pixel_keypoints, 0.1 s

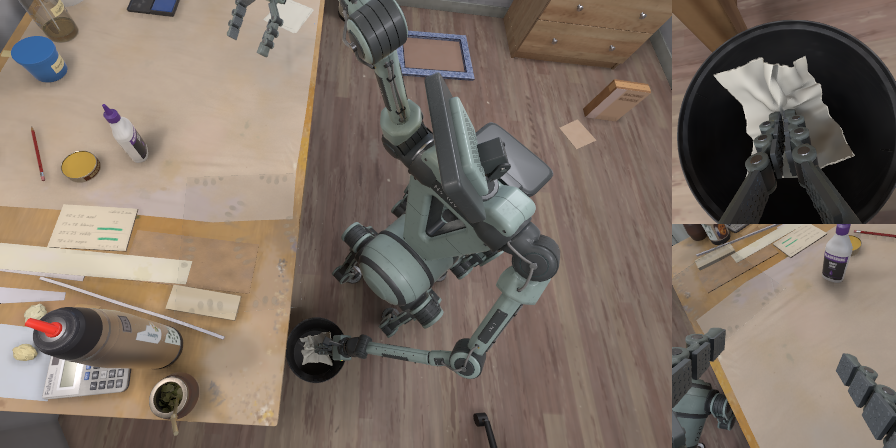R -205 -404 777, -45 83 34, -66 -56 49, 116. L -64 484 1324, -63 29 72, 2 -92 39, 2. Camera 1682, 8 -39 -92

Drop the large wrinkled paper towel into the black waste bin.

R430152500 L502683499483672505482697493
